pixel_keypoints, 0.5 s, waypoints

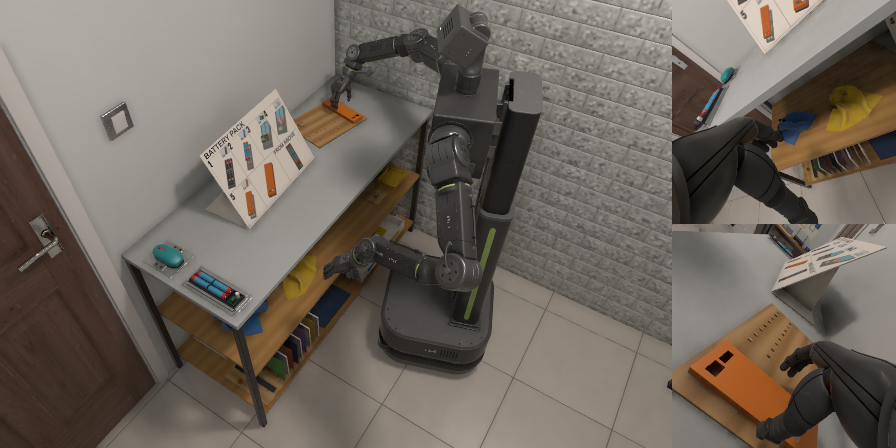R 25 -499 2223, 1 67 74, -72 52 -46, 64, tips 12 1 104, 20 77 105, 5 78 105, -8 34 56, -18 32 50. L 22 163 1725, 1 68 74, 97 17 -17, 81, tips 13 10 103, 18 -89 104, 3 -89 105, -11 -90 102, -24 -88 86. Base. Camera 2116, -1 -67 -74

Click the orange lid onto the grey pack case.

R505290510t500499499i500501500m500500500r500500500l501500499 L506539500 B500500500
